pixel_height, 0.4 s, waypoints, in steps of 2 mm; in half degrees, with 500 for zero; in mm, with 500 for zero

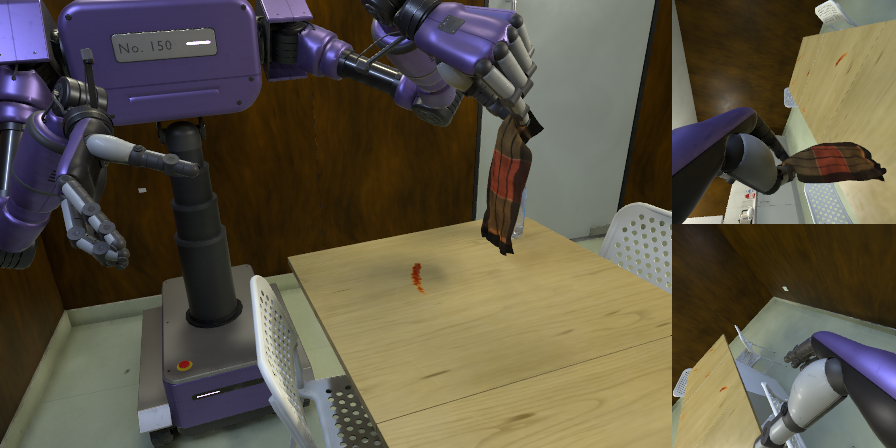R -337 293 811, 87 39 -30, -44 37 -82, 168, tips 26 -19 216, 37 182 218, 7 183 219, -22 184 213, -49 181 180. L 325 199 930, 65 75 9, -30 15 94, 0, tips 27 -68 216, 28 -96 218, 12 -79 109, -17 -76 98, -39 -73 88. Camera 1272, -2 40 92, 100 6 0

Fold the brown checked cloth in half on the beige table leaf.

R153204489500500500500t500500500i500500500m500500500r500500500l500500500 L515117534501500501500t500491497i501509497m500500500r500500500l501500500
